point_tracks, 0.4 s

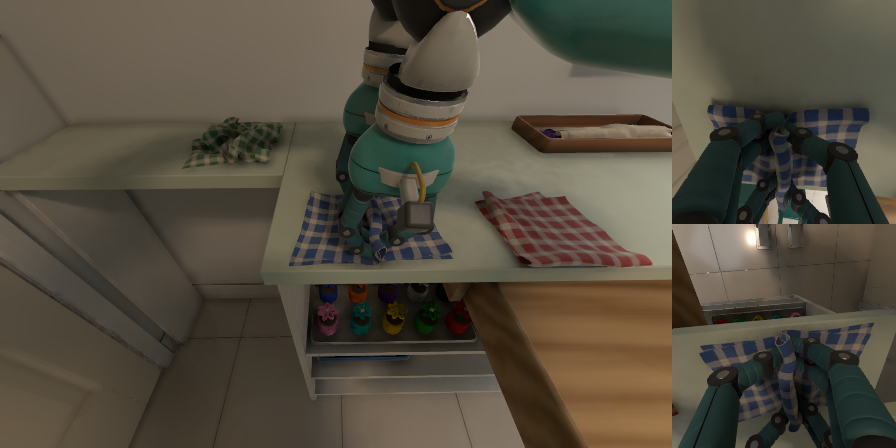R 50 22 303, -6 67 74, -100 -5 -4, 0, tips 0 -6 142, 12 9 145, -12 10 145. L 46 -43 371, -7 76 65, 100 6 5, 0, tips 0 4 142, 12 -8 144, -12 -8 145. Base. Head 0 44. Camera 1044, 0 -72 -69
0: (402.4, 154.2, 0.215)
1: (384.6, 241.9, 0.304)
2: (368.2, 241.1, 0.303)
3: (0.000, -0.006, 0.142)
4: (0.012, 0.009, 0.145)
5: (-0.012, 0.010, 0.145)
10: (381.9, 107.7, 0.293)
11: (372.8, 194.0, 0.371)
12: (359.4, 193.2, 0.370)
13: (0.000, 0.004, 0.142)
14: (0.012, -0.008, 0.144)
15: (-0.012, -0.008, 0.145)
base: (0.000, 0.000, 0.000)
head: (0.001, 0.767)

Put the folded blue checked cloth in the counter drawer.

0: (407.0, 125.1, 0.198)
1: (387.5, 226.9, 0.286)
2: (370.0, 226.1, 0.286)
3: (0.000, 0.011, 0.133)
4: (0.012, -0.007, 0.138)
5: (-0.012, -0.007, 0.137)
10: (384.5, 84.4, 0.275)
11: (374.8, 180.0, 0.354)
12: (360.6, 179.2, 0.353)
13: (0.000, -0.012, 0.132)
14: (0.012, 0.008, 0.138)
15: (-0.012, 0.007, 0.138)
